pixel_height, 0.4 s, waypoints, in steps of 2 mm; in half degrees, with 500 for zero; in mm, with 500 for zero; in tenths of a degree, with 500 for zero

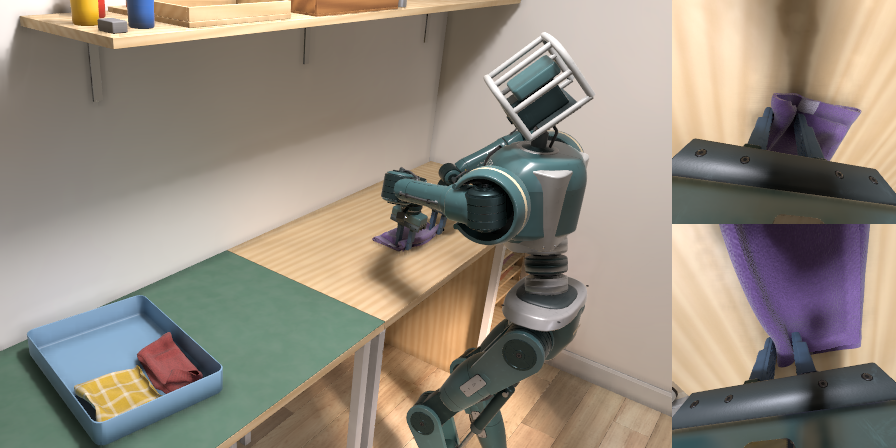R 404 925 2037, -8 99 7, -74 -11 66, 23. L 279 924 1904, -7 100 6, -75 -9 66, 31. Base. Camera 1723, 3 41 91, 100 -6 0

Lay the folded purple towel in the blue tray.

R436226402497500496485 L402241402496500496481 B500500500
